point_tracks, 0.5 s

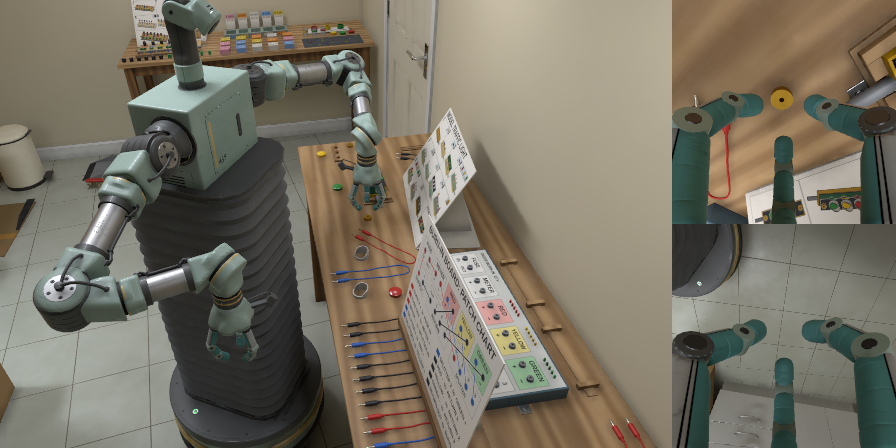R -216 278 1186, 2 82 57, -9 57 -81, 35, tips 0 -25 147, 22 13 147, -22 13 147. L 99 -65 1721, 4 81 58, 3 -58 81, 40, tips 0 28 146, 25 -14 146, -24 -14 146. Base. Camera 1016, -4 -81 -58
0: (229.4, 309.8, 1.118)
1: (239.4, 340.1, 1.209)
2: (233.4, 359.3, 1.164)
3: (0.000, -0.025, 0.147)
4: (0.022, 0.013, 0.147)
5: (-0.022, 0.013, 0.147)
10: (365.9, 169.9, 1.651)
11: (366.0, 197.5, 1.745)
12: (366.4, 208.0, 1.696)
13: (0.000, 0.028, 0.146)
14: (0.025, -0.014, 0.146)
15: (-0.024, -0.014, 0.146)
base: (0.000, 0.000, 0.000)

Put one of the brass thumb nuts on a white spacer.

0: (229.3, 309.7, 1.118)
1: (239.4, 340.0, 1.209)
2: (233.4, 359.2, 1.164)
10: (365.9, 173.1, 1.657)
11: (366.1, 200.4, 1.751)
12: (366.5, 211.0, 1.702)
15: (-0.024, -0.014, 0.147)
